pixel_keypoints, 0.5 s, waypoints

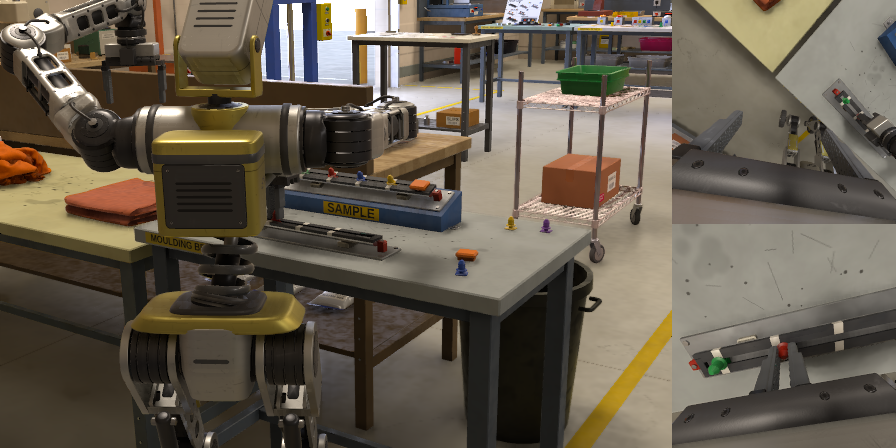R -137 -25 1984, 3 96 26, 83 12 -54, 13. L -451 -285 1967, 2 96 28, 100 0 -7, 110. Base. Camera 569, -2 -96 -27

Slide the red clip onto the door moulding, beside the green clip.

R434404502425479506445484500 L296230500 B500500500
